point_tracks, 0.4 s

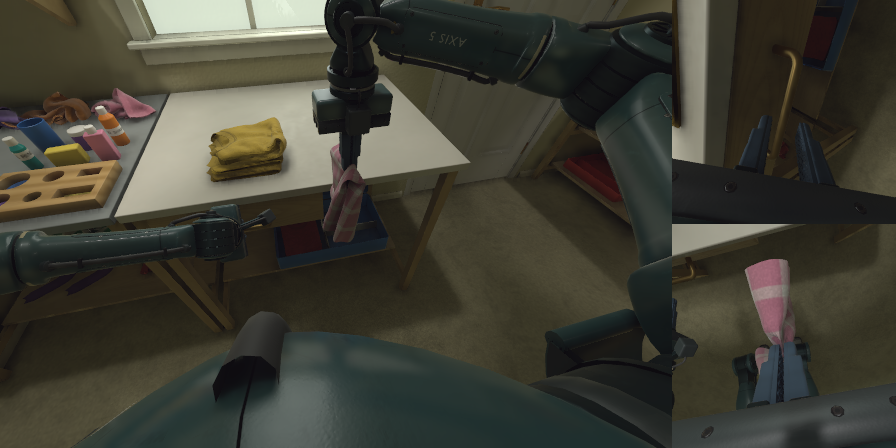R 24 -109 459, 1 67 75, 97 -18 15, 3. L -233 14 623, -16 -4 99, 16 98 7, 26. Base. Head -14 48. Camera 1227, 0 -66 -75
0: (351.0, 91.1, 0.369)
1: (342.0, 162.6, 0.457)
2: (354.4, 160.7, 0.461)
10: (226.3, 232.6, 0.505)
11: (240.6, 238.2, 0.625)
12: (237.1, 219.5, 0.622)
base: (0.000, 0.000, 0.000)
head: (-0.241, 0.846)

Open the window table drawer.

0: (353.2, 92.0, 0.372)
1: (344.6, 162.8, 0.460)
2: (355.6, 161.1, 0.463)
10: (227.2, 232.4, 0.512)
11: (241.2, 237.9, 0.632)
12: (237.7, 219.4, 0.629)
